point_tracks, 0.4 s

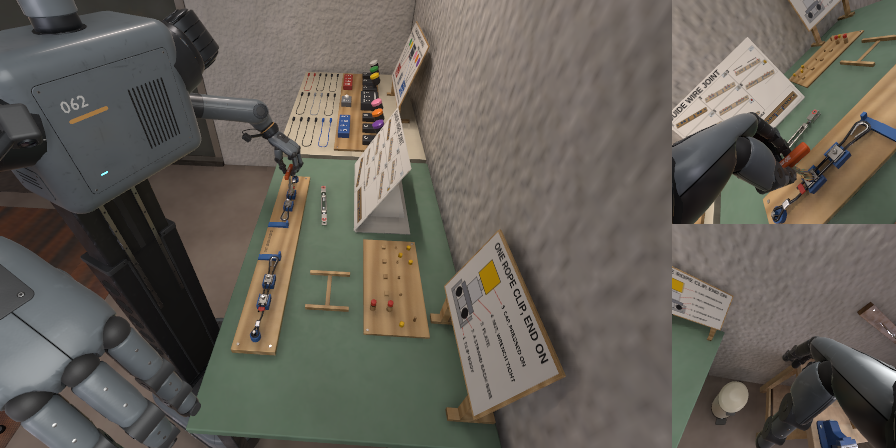R -168 118 254, -2 73 68, 88 33 -34, 96, tips 17 -13 122, 29 106 123, 6 107 125, -18 107 121. L -166 -188 1170, -1 73 69, -97 -17 16, 12, tips 17 -33 124, 25 -62 125, 6 -60 125, -13 -40 66. Base. Camera 794, 2 -73 -68
0: (16.2, 281.2, 0.173)
1: (69.9, 342.6, 0.274)
2: (170.3, 416.7, 0.235)
3: (0.017, -0.013, 0.122)
4: (0.029, 0.106, 0.123)
5: (0.006, 0.107, 0.125)
6: (-0.018, 0.107, 0.121)
10: (284.9, 139.0, 1.088)
11: (283.7, 169.0, 1.172)
12: (292.2, 170.3, 1.167)
13: (0.017, -0.033, 0.124)
14: (0.025, -0.062, 0.125)
15: (0.006, -0.060, 0.125)
16: (-0.013, -0.040, 0.066)
base: (0.000, 0.000, 0.000)

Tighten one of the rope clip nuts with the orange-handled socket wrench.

0: (17.1, 280.4, 0.173)
1: (70.4, 342.1, 0.274)
2: (170.7, 416.1, 0.235)
10: (285.2, 139.7, 1.090)
11: (285.9, 169.4, 1.176)
12: (290.2, 171.3, 1.168)
13: (0.019, -0.052, 0.117)
14: (0.024, -0.054, 0.122)
15: (0.006, -0.052, 0.121)
16: (-0.013, -0.040, 0.063)
